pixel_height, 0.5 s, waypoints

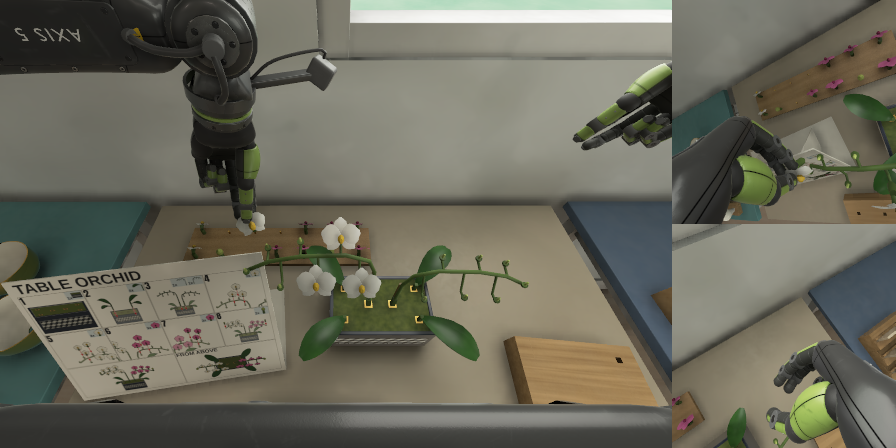R 366 248 335, -55 83 -1, 74 50 44, 25, tips 15 27 124, 23 67 125, 6 67 125, -10 40 66, -21 39 60. L -129 305 240, -1 83 -56, 39 -52 -76, 0, tips 15 -40 124, 23 -54 125, 6 -55 125, -10 -41 61, -21 -40 55. Base. Head 0 54. Camera 683, 0 81 58, 100 0 0

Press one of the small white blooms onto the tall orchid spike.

R587135435500500500501t500500499i500500500m500499500r500500500l500500499 L268264349500551499500t500496499i499503499m500501500r500500500l500500500 B500500500
